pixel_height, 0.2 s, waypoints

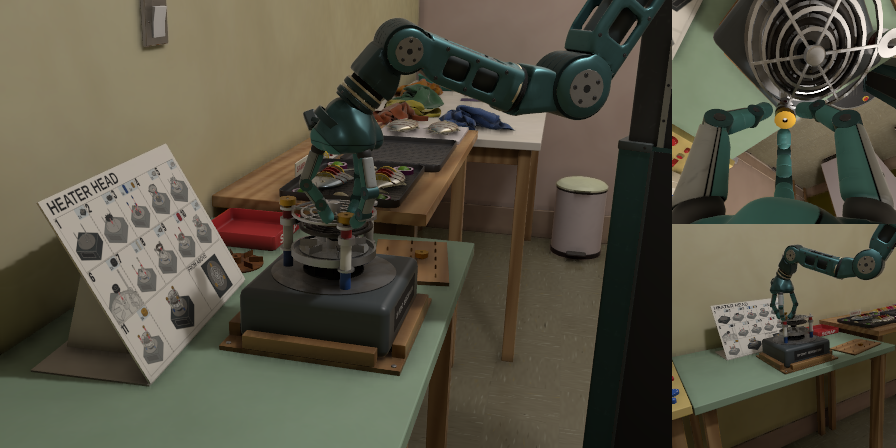R 17 312 1043, 0 100 0, 100 0 8, 33, tips 0 -24 152, 21 12 152, -21 12 152. Base. Camera 517, 0 30 95, 100 -1 0

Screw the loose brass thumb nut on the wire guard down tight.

R345213205500500500499t500500500i500500500m500500500 B500500500
